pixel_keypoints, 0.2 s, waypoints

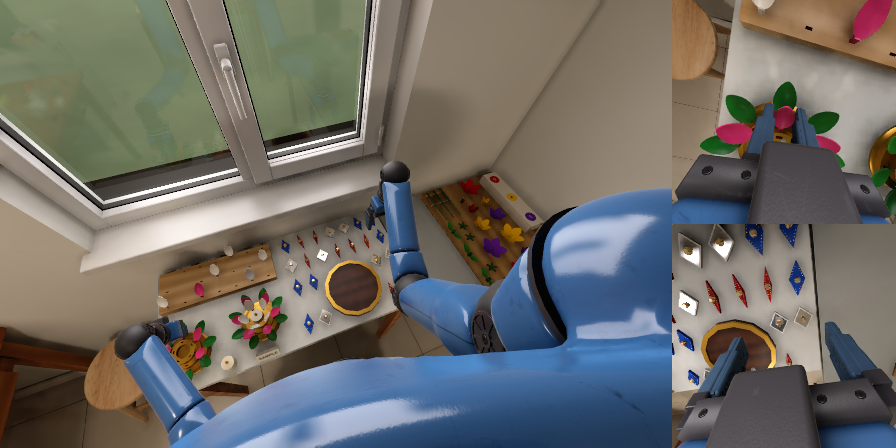R 160 -10 898, 0 56 83, 94 -27 18, 94. L -486 335 808, -13 30 94, 91 -34 23, 24. Base. Camera 1705, 0 -56 -83

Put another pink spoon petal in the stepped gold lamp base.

R551461500 L323666500352655502333666498 B500500500
